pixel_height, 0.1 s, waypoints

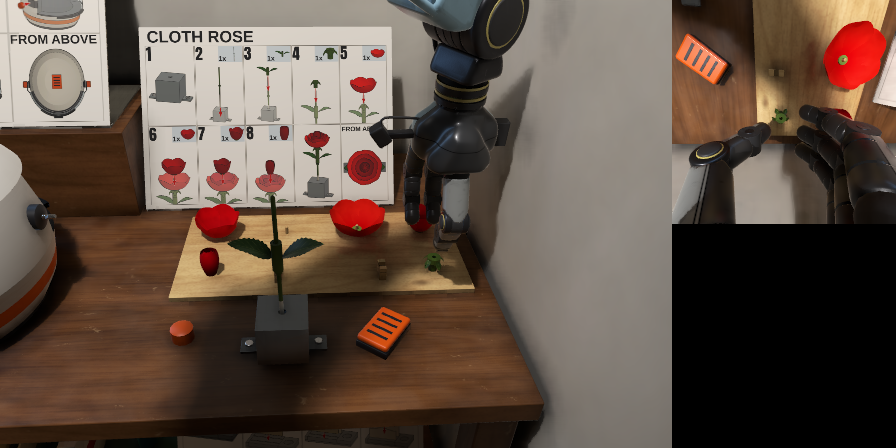R 144 395 604, 0 100 7, -6 -7 100, 34, tips 0 -30 176, 30 28 178, 0 28 178, -30 28 178. Base. Camera 482, 1 55 83, 100 -1 0

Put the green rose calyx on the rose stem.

R436237064499500500495t500504499i500498499m500498499r500498499 B499500500
